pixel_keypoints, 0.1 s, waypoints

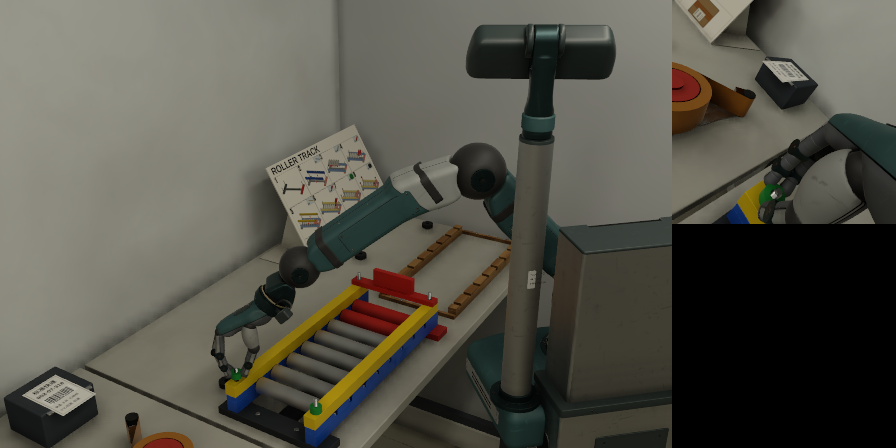R -187 272 1486, -4 97 26, -99 -8 15, 13, tips 15 31 124, 25 58 126, 7 60 125. Base. Camera 955, -2 -91 -41

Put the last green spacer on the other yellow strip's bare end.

R400626500405716501394714500t504517494i497486495m500496499 B500500500
